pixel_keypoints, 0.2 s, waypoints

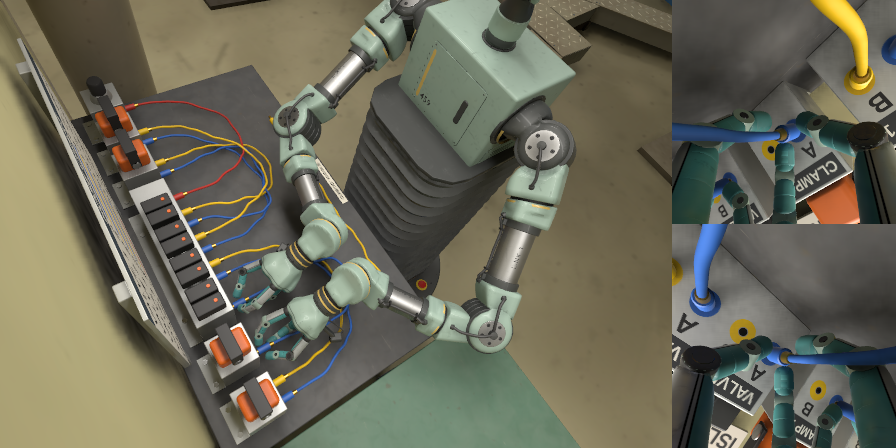R -202 169 919, -76 62 20, 62 78 -8, 24, tips 0 -20 146, 18 10 146, -17 10 147. L -144 256 883, -77 61 20, 43 72 -55, 25, tips 0 20 147, 18 -10 147, -18 -10 147. Base. Camera 962, 15 -47 -87

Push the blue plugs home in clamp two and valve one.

R451565524400599499413627501t500501499i500500500m499500500 L478634524435696497427665504t500500499i500500499m500500499 B500500500
